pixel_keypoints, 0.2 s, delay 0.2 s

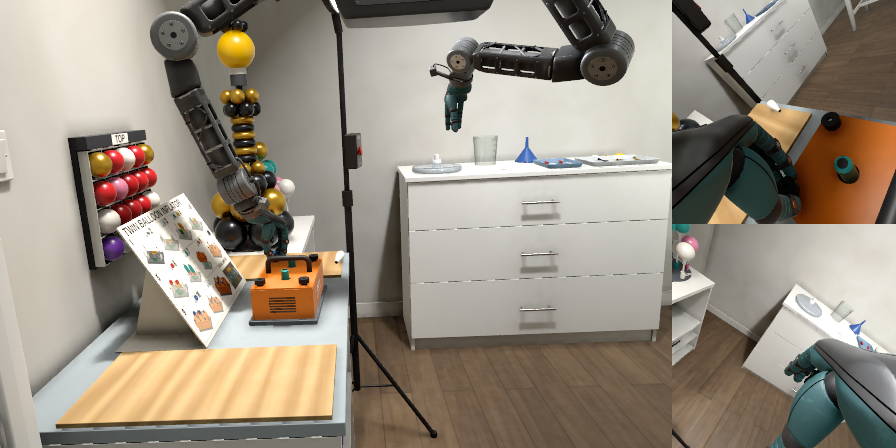R 345 -286 1566, 5 97 22, 7 -22 97, 96, tips 15 -12 123, 21 106 124, 4 106 125, -13 107 122. L -156 81 1375, 5 98 21, -54 21 -81, 17, tips 16 -27 124, 24 -59 126, 6 -60 125, -10 -42 56. Base. Camera 476, -6 -97 -22

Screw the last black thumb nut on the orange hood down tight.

R614292500 L436477499435546506443543492t501490498i498507498m500506498r500500500 B500500500
